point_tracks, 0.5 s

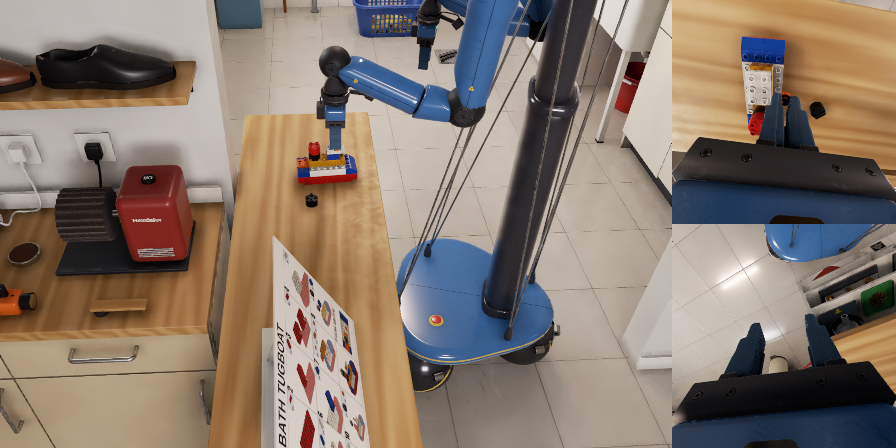R 266 -491 1868, 0 75 67, -22 65 -73, 50. L -1 -208 1590, 0 75 66, 0 66 -75, 8. Base. Camera 1034, 0 -75 -67
0: (427.4, 21.5, 1.789)
1: (424.8, 54.6, 1.894)
2: (422.1, 65.2, 1.843)
10: (334.2, 100.5, 1.510)
11: (334.4, 144.9, 1.579)
12: (334.4, 138.6, 1.600)
base: (0.000, 0.000, 0.000)

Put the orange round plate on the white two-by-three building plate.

0: (427.6, 21.4, 1.789)
1: (425.1, 54.6, 1.894)
2: (422.3, 65.1, 1.843)
10: (331.9, 94.7, 1.529)
11: (332.4, 137.8, 1.601)
12: (331.5, 133.5, 1.616)
